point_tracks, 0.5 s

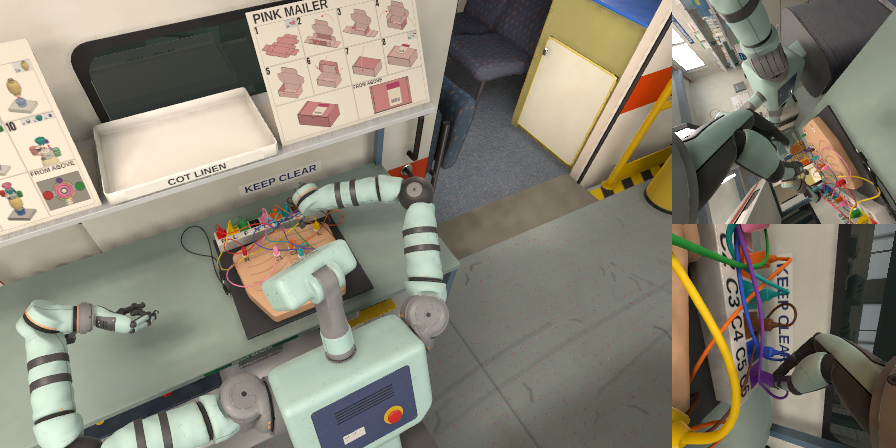R -67 -90 1399, 45 14 88, -66 -61 43, 0, tips 7 35 104, 14 43 105, 6 37 53. L -437 199 1018, 42 -25 87, -88 -35 32, 16, tips 13 -19 104, 13 -60 106, 5 -36 62. Base. Camera 1096, -2 -65 -76
0: (294.0, 186.6, 1.293)
1: (315.9, 196.6, 1.395)
2: (311.9, 192.9, 1.403)
3: (0.007, 0.035, 0.104)
4: (0.014, 0.043, 0.105)
5: (0.006, 0.037, 0.053)
10: (100.5, 333.2, 0.913)
11: (140.6, 305.7, 1.024)
12: (152.2, 312.2, 1.012)
13: (0.013, -0.019, 0.104)
14: (0.013, -0.060, 0.106)
15: (0.005, -0.036, 0.062)
base: (0.000, 0.000, 0.000)

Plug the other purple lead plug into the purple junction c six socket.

0: (295.3, 187.4, 1.301)
1: (317.1, 197.7, 1.402)
2: (313.1, 194.0, 1.411)
3: (0.015, 0.056, 0.095)
4: (0.019, 0.020, 0.093)
10: (100.8, 332.4, 0.914)
11: (140.8, 305.0, 1.024)
12: (152.4, 311.5, 1.013)
